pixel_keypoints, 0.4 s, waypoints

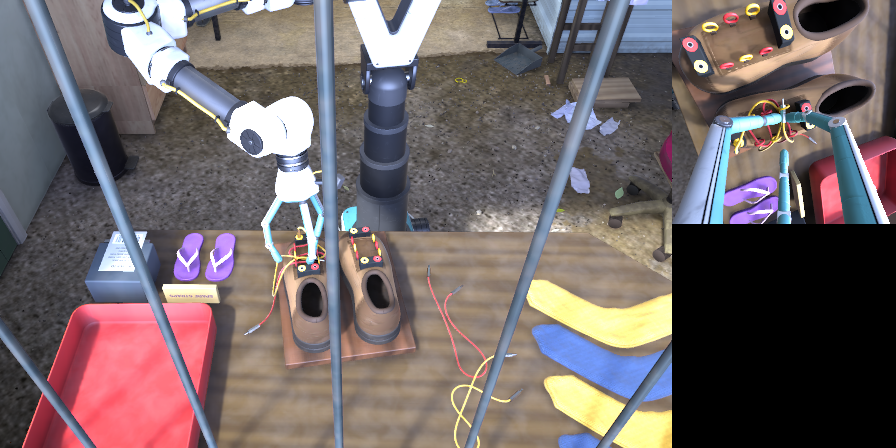R -58 68 1211, 10 87 49, -64 43 -63, 41, tips 0 -11 197, 8 3 198, -52 30 200. Base. Camera 1835, -2 -69 -72

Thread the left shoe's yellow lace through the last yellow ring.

R465473498482540497468561498t500503499i498495499m500500500 B500500500
